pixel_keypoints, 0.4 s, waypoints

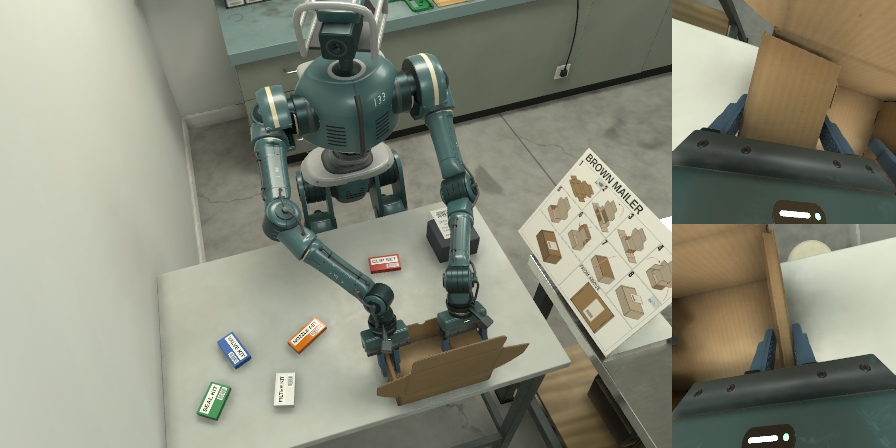R 137 364 1330, 18 90 40, -95 26 -16, 24. L 324 317 1325, 18 89 41, -95 27 -17, 88. Base. Camera 1284, -8 -65 -76

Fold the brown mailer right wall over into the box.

R548660490562715489548722490 L623628500609697501645678500 B500500500
